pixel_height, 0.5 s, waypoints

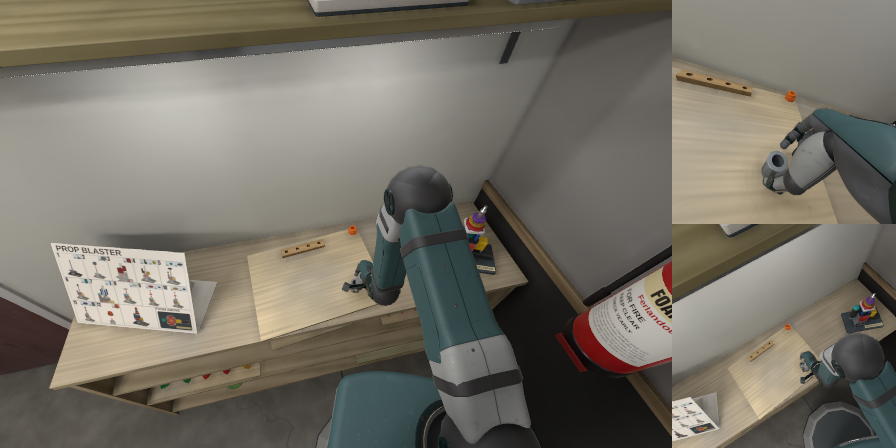R 66 877 458, -31 95 5, 18 0 98, 27, tips 15 18 124, 15 77 126, 6 43 74. Base. Head 11 51. Camera 927, 0 78 63, 100 0 0

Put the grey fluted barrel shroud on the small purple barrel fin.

R355282043500500500495t500505500i500495500m500500500 B500500500
